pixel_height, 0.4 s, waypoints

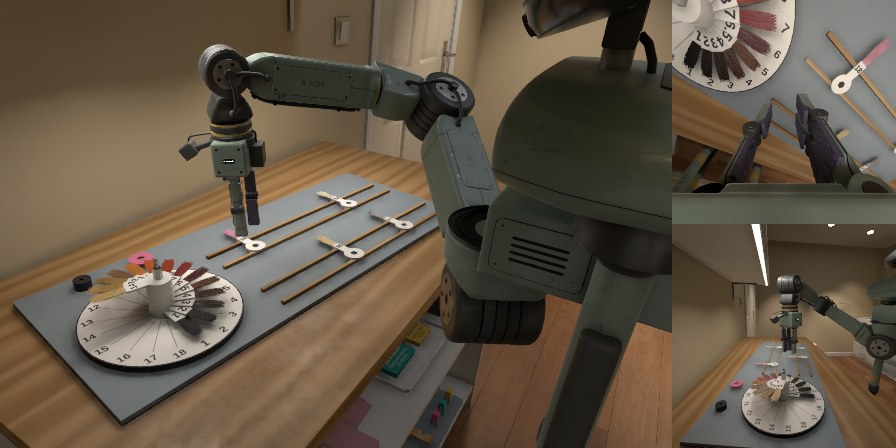R -144 382 757, 6 100 0, 3 0 100, 30. Base. Camera 518, 1 45 89, 100 -3 0

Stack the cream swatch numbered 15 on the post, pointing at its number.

R310221088500553498500 B500500500
